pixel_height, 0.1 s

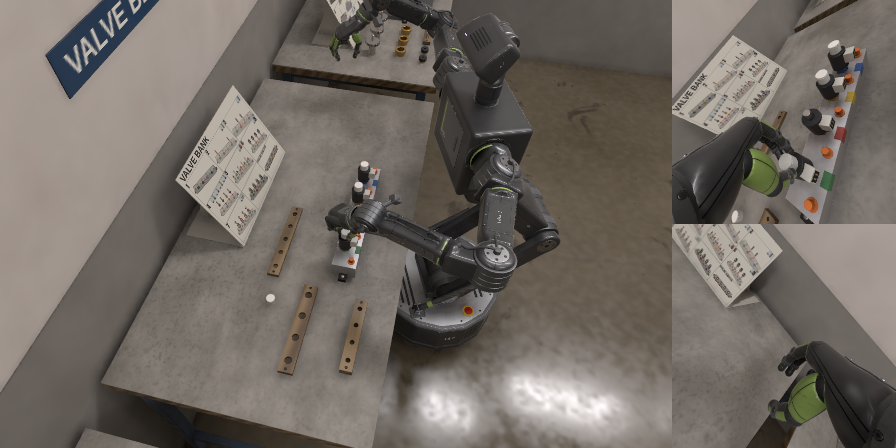R 31 993 1508, -1 100 0, -99 -1 -13, 44, tips 15 17 124, 24 77 125, 6 77 125, -10 41 66, -22 39 60. L 19 1086 801, -4 100 1, 60 3 -80, 16, tips 15 -29 124, 25 -59 126, 6 -59 124, -10 -43 56, -22 -42 51. Base. Camera 1212, 0 80 61, 100 1 0

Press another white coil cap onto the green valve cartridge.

R345054219500500500501t500500500i500500500m500500500r500500499l500500500 L345232122500500499502t500502500i499498500m500498500r499500500l500500500 B500500500
